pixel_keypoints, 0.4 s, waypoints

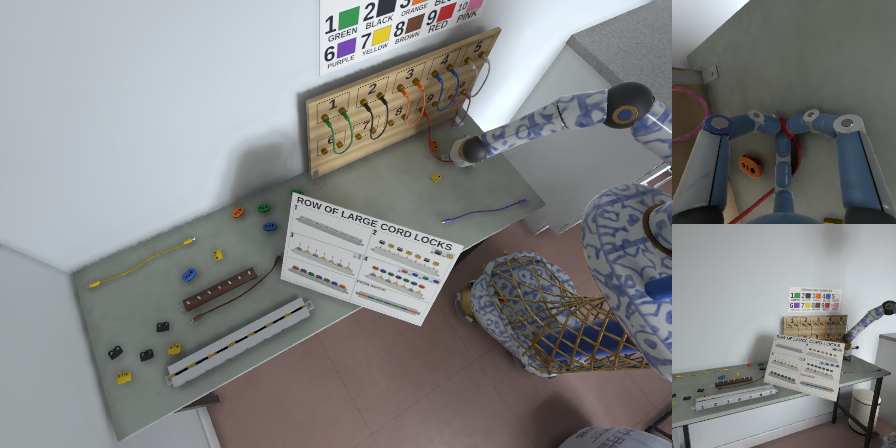R 428 -242 1236, 14 -13 98, -29 94 17, 10, tips 0 -13 133, 11 5 133, -12 6 133. Base. Camera 1016, 4 -41 -91

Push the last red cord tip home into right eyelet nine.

R631380482623385486621393484t500503497i494498495m506498496 B500500500
